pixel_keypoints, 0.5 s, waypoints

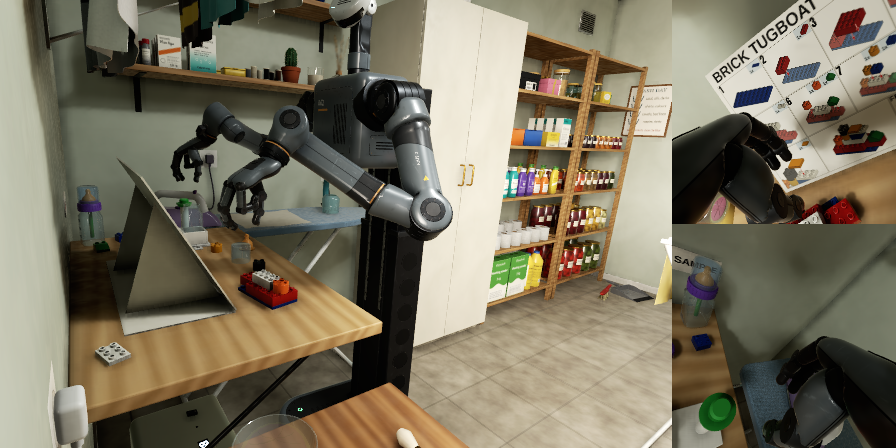R -480 -152 1262, -5 97 22, -96 -11 25, 43, tips 17 17 123, 26 76 125, 6 76 125, -13 40 66. L -193 -8 811, -7 97 25, 71 -13 69, 41, tips 16 -18 123, 26 -75 125, 6 -75 125, -13 -40 66. Base. Camera 347, 5 -97 -23

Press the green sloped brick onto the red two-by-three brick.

R351372501362430500343428502t500499500i500500500m500500500r500500500 L408406500421490503393495497t500501500i500500500m500500500r500500500 B500500334
